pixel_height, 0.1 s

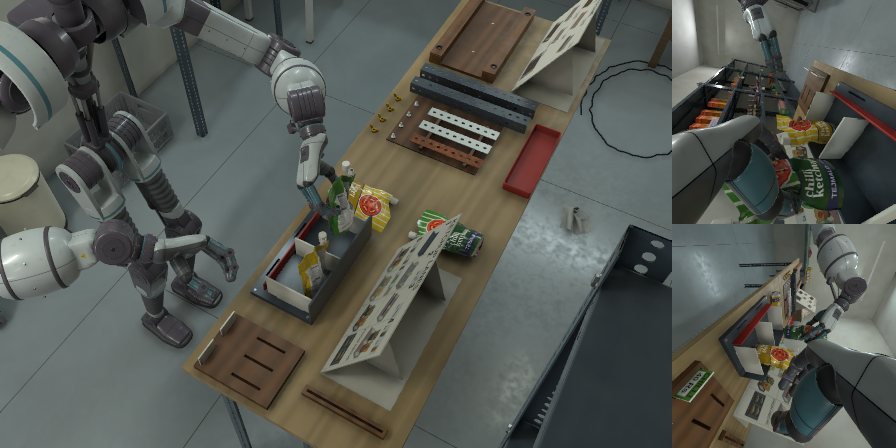R -281 1303 792, 66 52 -54, 64 -1 77, 34, tips 21 31 153, 30 85 154, 5 85 154. L -13 1294 1022, 61 71 -35, 44 6 90, 49, tips 23 -21 154, 30 -89 155, 5 -90 156. Base. Camera 1499, -1 81 59, 100 1 0

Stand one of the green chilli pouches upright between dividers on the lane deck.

R218282196500500500501t500499500i500499500m500499500 L336210176500506500485t498492499i500504499m500505499 B500500500
